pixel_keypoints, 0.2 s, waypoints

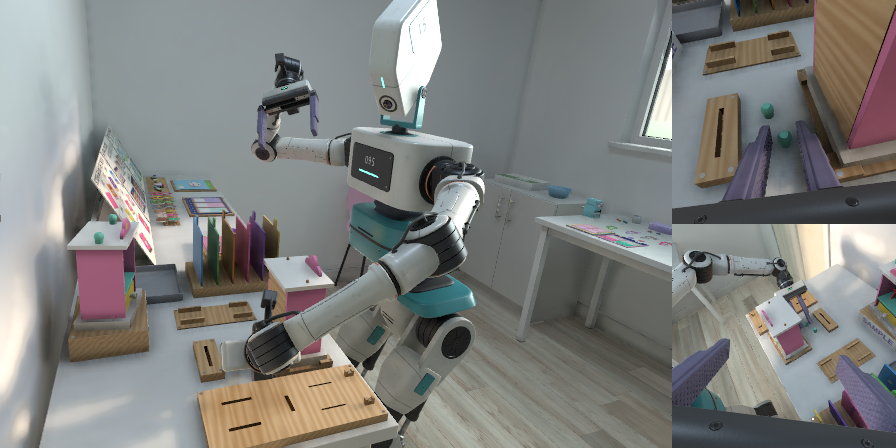R -121 -218 1127, 5 84 -54, -95 20 23, 128. L -173 266 900, -31 32 90, 94 -2 33, 30. Base. Camera 1305, 9 -95 -29

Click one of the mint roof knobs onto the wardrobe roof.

R451319499 L422691500418696494407698505 B499500500
